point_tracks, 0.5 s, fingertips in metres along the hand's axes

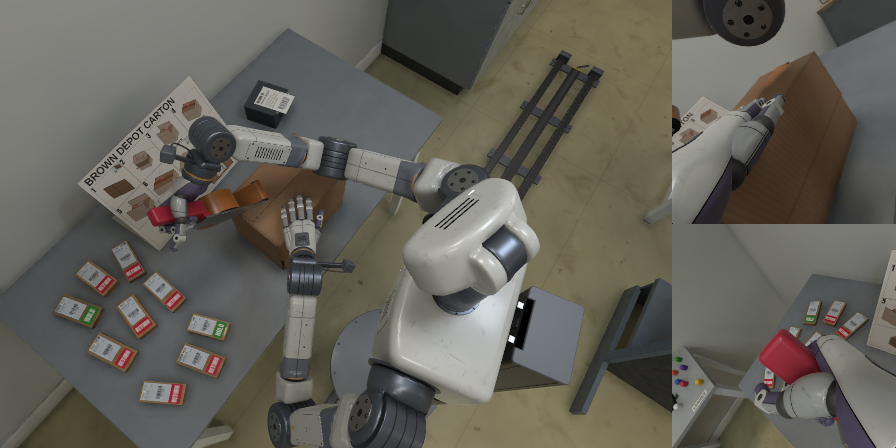R -317 40 866, 10 99 11, -92 5 39, 0, tips 39 38 121, 19 34 76, 5 32 75, -8 27 73, -18 28 74. L -76 34 1141, -6 9 99, 10 99 -9, 30, tips 55 -104 74, 27 -143 97, 4 -154 101, -18 -145 98, -40 -122 85. Base. Camera 1227, 3 -40 -92
0: (169.2, 183.2, 0.853)
1: (181.5, 242.5, 0.862)
2: (173.8, 242.8, 0.870)
3 thumb: (0.039, 0.038, 0.121)
4 index: (0.019, 0.034, 0.076)
5 middle: (0.005, 0.032, 0.075)
6 ring: (-0.008, 0.027, 0.073)
7 little: (-0.018, 0.028, 0.074)
10: (306.0, 232.5, 1.022)
11: (307.2, 245.1, 1.139)
12: (305.4, 226.4, 1.143)
13 thumb: (0.055, -0.104, 0.074)
14 index: (0.027, -0.143, 0.097)
15 middle: (0.004, -0.154, 0.101)
16 ring: (-0.018, -0.145, 0.098)
17 little: (-0.040, -0.122, 0.085)
base: (0.000, 0.000, 0.000)

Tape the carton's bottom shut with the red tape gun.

0: (146.6, 236.2, 0.866)
1: (176.7, 285.6, 0.845)
2: (169.6, 290.6, 0.850)
3 thumb: (0.039, 0.040, 0.121)
4 index: (0.019, 0.034, 0.073)
5 middle: (0.006, 0.033, 0.072)
6 ring: (-0.009, 0.027, 0.070)
7 little: (-0.016, 0.027, 0.071)
10: (305.9, 234.0, 1.027)
11: (307.1, 246.2, 1.145)
12: (305.4, 227.9, 1.149)
14 index: (0.026, -0.143, 0.097)
15 middle: (0.004, -0.153, 0.102)
16 ring: (-0.017, -0.145, 0.098)
